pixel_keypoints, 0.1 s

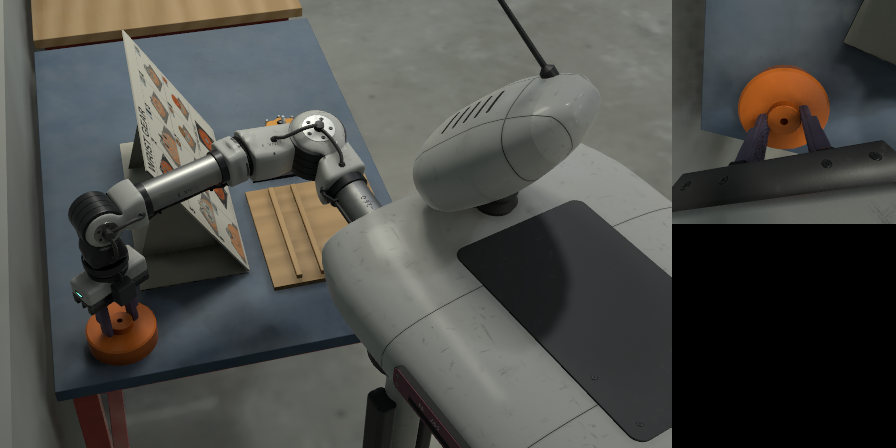R -351 156 1528, -1 73 68, 68 -50 53, 39. Base. Camera 1208, 2 -73 -68

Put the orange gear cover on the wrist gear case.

R273561497272651499296626496
